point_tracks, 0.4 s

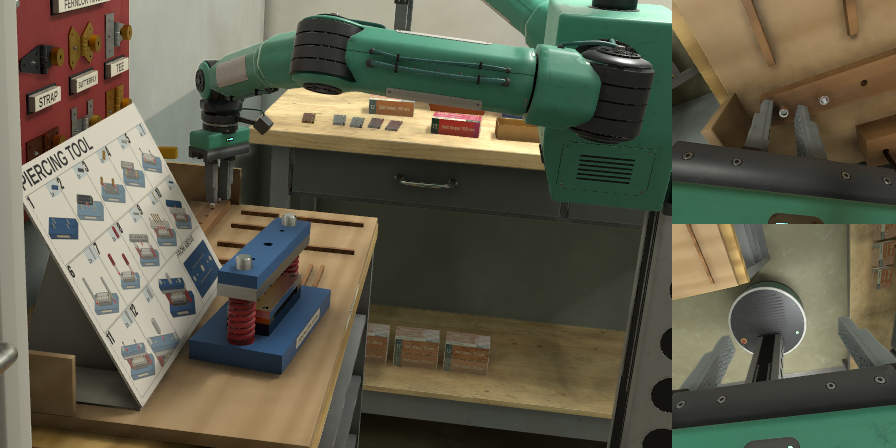R 125 -357 1855, -7 95 30, 16 -29 94, 110. L -214 -55 1797, -6 95 30, -61 20 -77, 24. Base. Camera 566, 6 -95 -31
0: (407.0, -32.1, 1.819)
1: (398.0, 37.4, 1.794)
2: (404.4, 29.9, 1.917)
10: (219.2, 128.4, 1.761)
11: (208.9, 195.1, 1.780)
12: (225.7, 190.7, 1.814)
base: (0.000, 0.000, 0.000)

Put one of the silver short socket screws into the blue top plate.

0: (407.1, -32.1, 1.819)
1: (398.1, 37.3, 1.794)
2: (404.5, 29.9, 1.916)
10: (218.5, 128.9, 1.760)
11: (213.3, 194.4, 1.790)
12: (221.0, 192.3, 1.805)
